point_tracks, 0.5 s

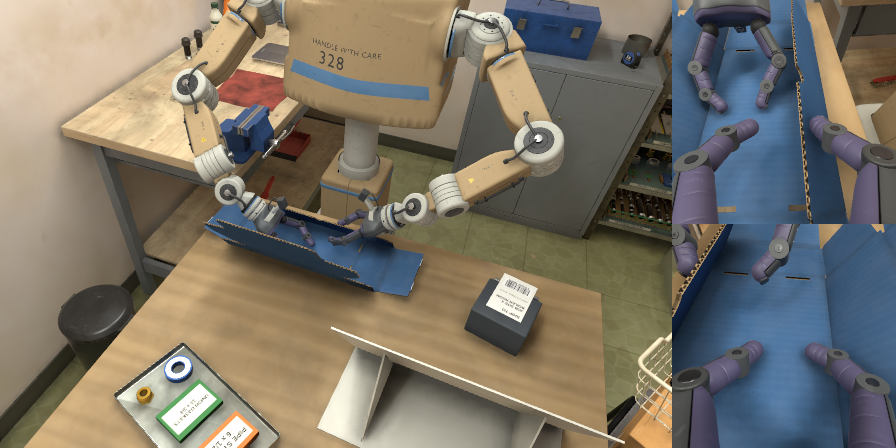R -75 63 1211, 76 62 20, -33 63 -70, 36, tips 0 -26 146, 0 26 147. L 5 17 1206, -77 20 60, 37 -62 69, 44, tips 0 30 146, 0 -30 147. Base. Camera 887, 4 -73 -68
0: (267.1, 218.5, 1.187)
1: (309.1, 240.9, 1.230)
2: (300.7, 255.9, 1.191)
3: (0.000, -0.026, 0.146)
4: (0.000, 0.026, 0.147)
10: (376.7, 219.8, 1.133)
11: (341.6, 221.8, 1.228)
12: (332.1, 238.1, 1.184)
13: (0.000, 0.030, 0.146)
14: (0.000, -0.030, 0.147)
base: (0.000, 0.000, 0.000)

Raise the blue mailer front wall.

0: (267.4, 220.1, 1.193)
1: (308.7, 242.7, 1.237)
2: (300.6, 257.5, 1.198)
3: (0.000, -0.025, 0.145)
4: (0.000, 0.027, 0.147)
10: (376.1, 221.4, 1.131)
11: (339.7, 225.4, 1.219)
12: (332.7, 237.4, 1.187)
13: (0.000, 0.024, 0.145)
14: (0.000, -0.030, 0.146)
